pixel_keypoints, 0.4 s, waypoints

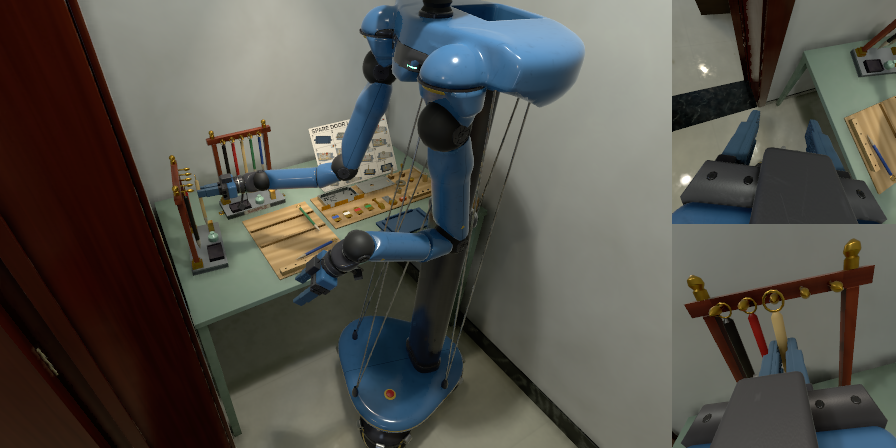R -485 -115 1443, -94 22 -27, -35 -57 74, 11. L -93 173 1065, -65 54 53, 0 -70 72, 62. Base. Camera 1851, -1 -79 -61

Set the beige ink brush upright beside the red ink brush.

R395444500361453500360449494 L493563500465580498463613503 B500500500
